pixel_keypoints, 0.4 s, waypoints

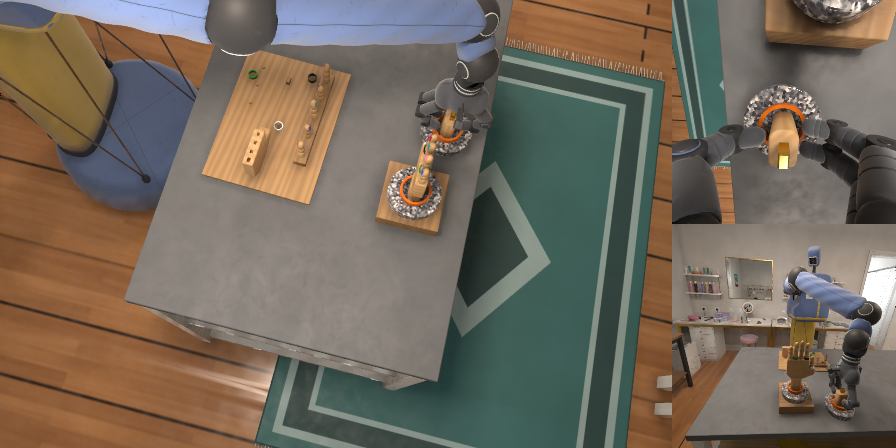R 259 -230 1404, -3 29 96, -97 -24 4, 41, tips 0 -33 159, 15 30 160, -15 30 160. Base. Camera 2147, 1 -29 -96

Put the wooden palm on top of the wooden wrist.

R624309494626352495597342495t500500499i500502500m500502500
